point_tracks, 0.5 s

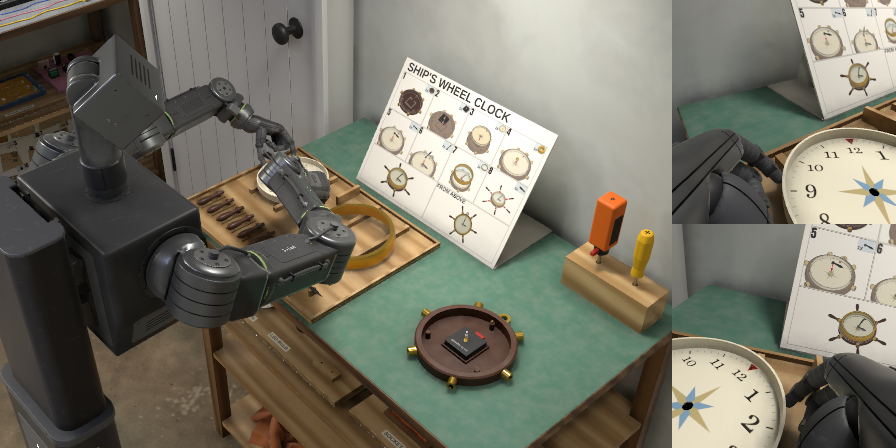R -62 -63 2025, -20 42 88, 90 -28 33, 41, tips 11 3 105, 12 76 106, 5 37 61, -8 34 54, -18 33 49. L -133 -151 2138, 28 96 3, -90 27 -33, 41, tips 11 -3 105, 12 -76 105, 6 -37 62, -9 -33 55, -18 -33 50. Base. Camera 2054, -1 -78 -63
0: (316.4, 168.3, 1.919)
1: (294.1, 198.0, 2.015)
2: (319.3, 190.5, 2.035)
3: (0.011, 0.003, 0.105)
4: (0.012, 0.076, 0.106)
5: (0.005, 0.037, 0.061)
6: (-0.008, 0.034, 0.054)
7: (-0.018, 0.033, 0.049)
10: (263.4, 108.4, 2.135)
11: (265.8, 161.3, 2.128)
12: (290.0, 154.7, 2.148)
13: (0.011, -0.003, 0.105)
14: (0.012, -0.076, 0.105)
15: (0.006, -0.037, 0.062)
16: (-0.009, -0.033, 0.055)
17: (-0.018, -0.033, 0.050)
base: (0.000, 0.000, 0.000)

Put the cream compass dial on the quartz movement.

0: (320.3, 154.3, 1.886)
1: (297.3, 185.4, 1.982)
2: (322.3, 177.9, 2.003)
3: (0.012, 0.003, 0.105)
4: (0.013, 0.075, 0.106)
6: (-0.008, 0.034, 0.055)
10: (264.5, 96.1, 2.099)
11: (267.9, 149.8, 2.092)
12: (291.8, 143.2, 2.113)
13: (0.014, -0.004, 0.105)
15: (0.006, -0.037, 0.061)
16: (-0.009, -0.034, 0.055)
